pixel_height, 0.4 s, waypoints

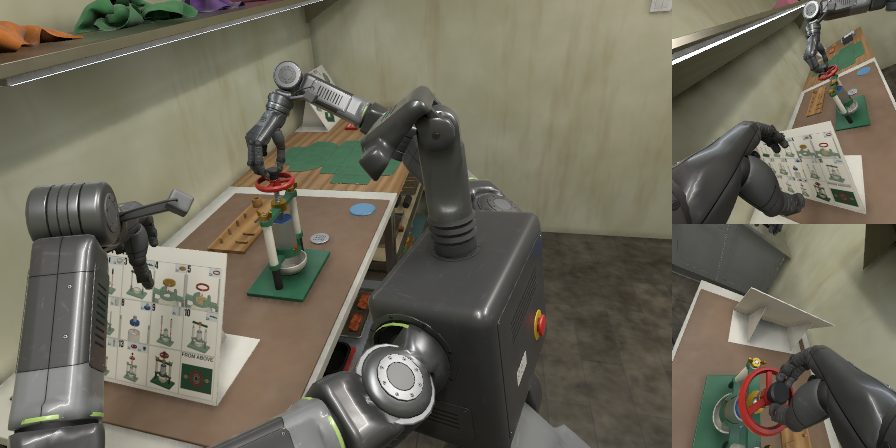R -201 412 1061, 0 100 0, -74 0 -67, 29, tips 15 24 125, 24 68 125, 6 67 125, -10 40 66, -21 39 59. L -321 351 582, -8 95 29, 26 30 -92, 66, tips 15 -6 124, 24 -87 125, 7 -88 125, -10 -41 66, -21 -39 60. Base. Camera 736, -5 48 88, 99 10 0

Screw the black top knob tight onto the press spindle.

R272169323501595499483t500510498i500496499m500495499r500500498l500501499 L148259385500500500499t500500500i500500500m500500500r500500500l500500500
